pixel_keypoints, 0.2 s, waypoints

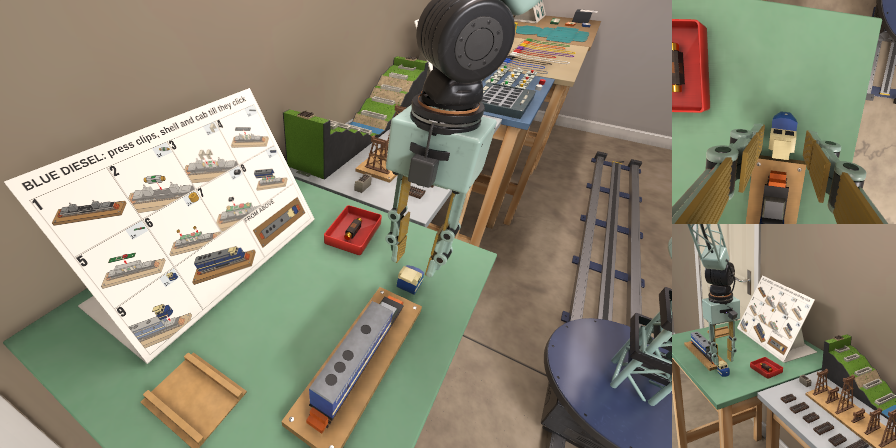R 138 51 624, -2 78 62, 84 35 -42, 51. Camera 505, 1 -78 -62

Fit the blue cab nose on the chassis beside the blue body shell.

R591457500560531500598555500
